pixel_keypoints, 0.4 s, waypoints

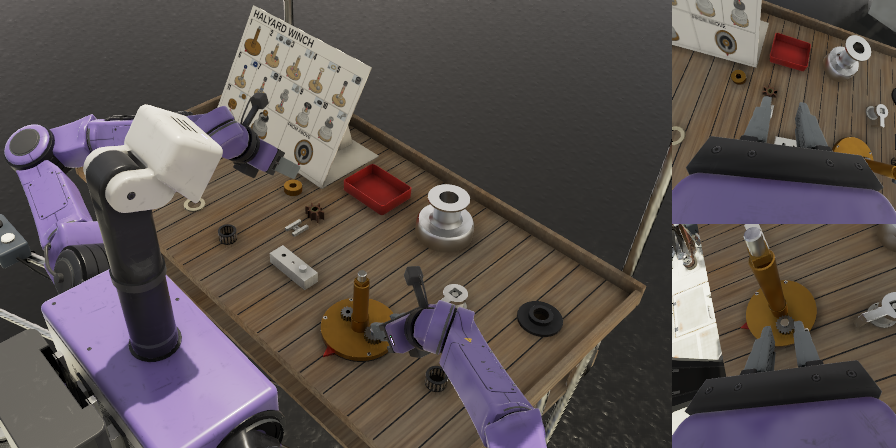R 91 181 1283, -38 10 92, 86 -34 39, 30. L -101 -114 1427, 51 22 83, 72 42 -55, 36. Base. Camera 1070, 1 -75 -66

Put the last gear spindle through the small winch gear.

R583654500539659500562643500 L404428522456479496448454504 B500500500
